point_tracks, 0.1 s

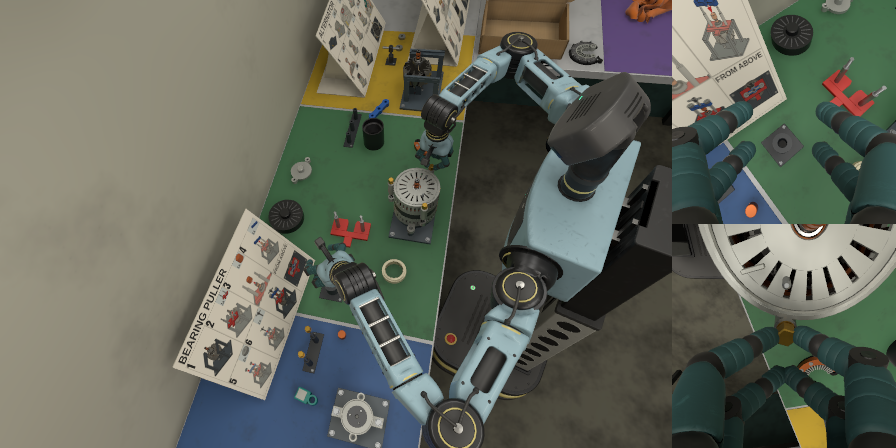R 286 -184 1225, 16 39 91, -88 -36 31, 8, tips 18 -11 130, 19 14 131, -19 6 130, -19 -5 130. L -28 93 1051, -30 -11 95, 81 -56 19, 47, tips 19 32 131, 19 -32 131, -19 -32 131, -19 32 131. Base. Camera 1198, -12 -46 -88
0: (436.0, 135.5, 1.117)
1: (438.2, 161.1, 1.221)
2: (429.0, 158.0, 1.230)
3: (0.018, -0.011, 0.130)
4: (0.019, 0.014, 0.131)
5: (-0.019, 0.006, 0.130)
6: (-0.019, -0.005, 0.130)
10: (338.7, 271.2, 0.937)
11: (334.7, 252.7, 1.057)
12: (312.8, 268.3, 1.044)
13: (0.019, 0.032, 0.131)
14: (0.019, -0.032, 0.131)
15: (-0.019, -0.032, 0.131)
16: (-0.019, 0.032, 0.131)
base: (0.000, 0.000, 0.000)

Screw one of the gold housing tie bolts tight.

0: (437.4, 137.0, 1.115)
1: (438.6, 164.5, 1.216)
2: (434.8, 159.6, 1.226)
3: (0.019, 0.003, 0.124)
4: (0.019, -0.008, 0.120)
5: (-0.019, -0.015, 0.119)
6: (-0.019, 0.016, 0.118)
10: (338.7, 271.2, 0.937)
11: (334.7, 252.7, 1.057)
12: (312.8, 268.4, 1.045)
13: (0.019, 0.032, 0.132)
